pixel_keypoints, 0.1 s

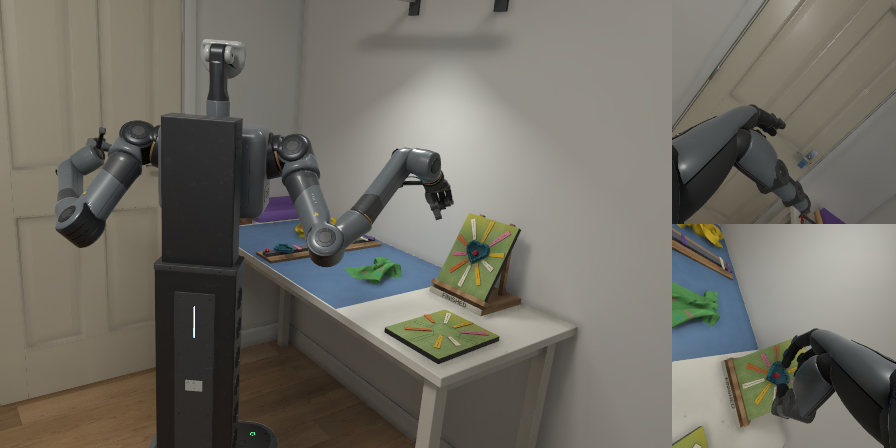R 312 -22 1636, 28 92 29, 31 -37 87, 12, tips 17 27 108, 26 66 109, 6 44 74, -13 40 66. L -748 -258 1855, 41 -10 91, 88 28 -37, 96, tips 17 13 122, 29 -106 123, 6 -107 125, -18 -107 121. Camera 683, 8 -96 -27

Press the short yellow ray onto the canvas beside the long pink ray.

R590412527600468529603460532t500500500i500500500m500500500r500500500 L250383500291391500266379500
